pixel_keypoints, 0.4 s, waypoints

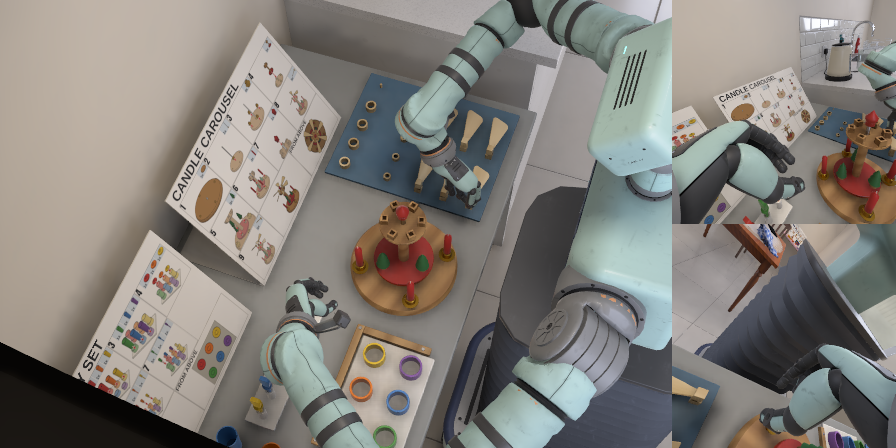R 237 -48 1725, 5 51 86, 72 58 -38, 18, tips 13 17 104, 13 58 105, 5 37 62. L -16 121 1502, 56 2 83, 59 69 -42, 16, tips 13 -25 105, 18 -54 105, 3 -53 105. Base. Camera 2453, -8 -46 -89

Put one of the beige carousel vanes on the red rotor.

R638403553626451548641458552t500503501i500501500m500500500 L446613500497622499482594501i500501500m500500500 B500500500
